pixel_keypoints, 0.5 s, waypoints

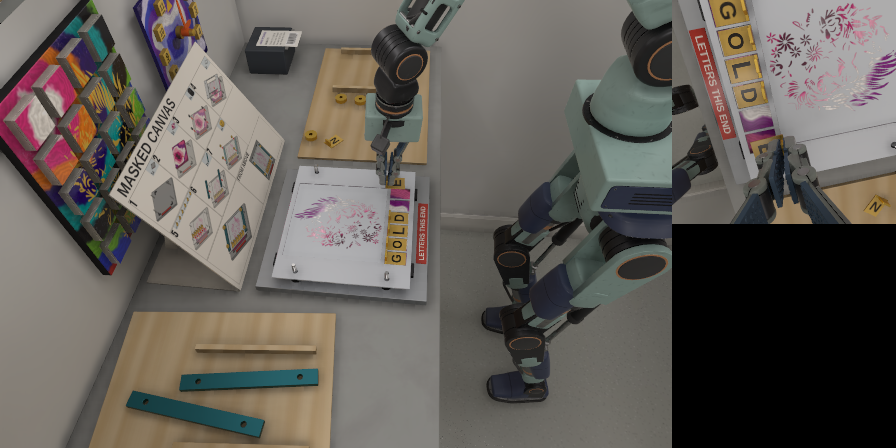R 102 -97 964, 2 56 83, -100 -4 6, 3. Base. Camera 799, -6 -62 -78

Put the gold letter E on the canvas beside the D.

R558390498558454498549452498 B500500500
